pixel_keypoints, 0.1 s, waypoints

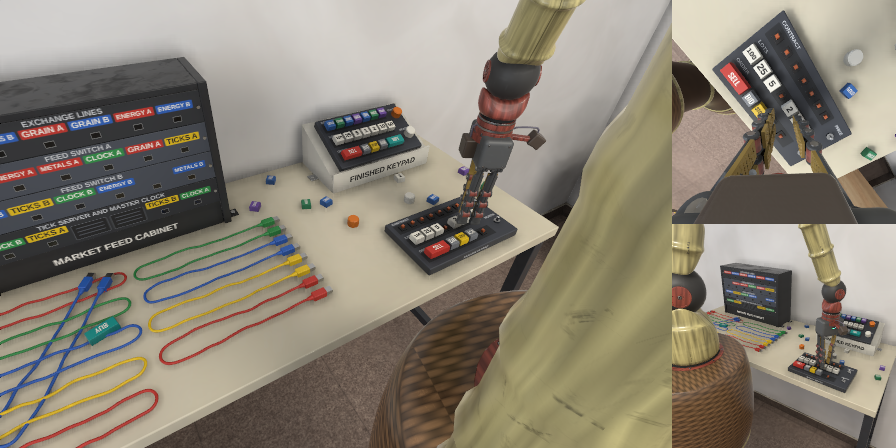R 271 -30 808, -4 76 64, 2 -64 76, 29. Base. Camera 570, 3 -76 -65

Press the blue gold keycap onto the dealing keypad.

R644397508628483508627462507 B500499500
